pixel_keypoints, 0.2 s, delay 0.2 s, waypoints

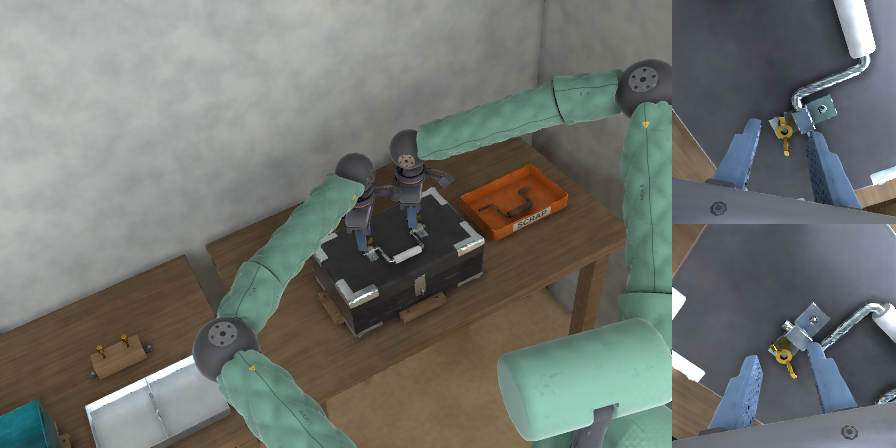R 188 -21 1749, 12 70 70, -14 71 -69, 40. L 67 34 1716, 12 69 71, -19 72 -67, 40. Base. Camera 1413, -12 -70 -70

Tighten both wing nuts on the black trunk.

R577398466581437475579476462 L518437464520515458527474472 B500500500
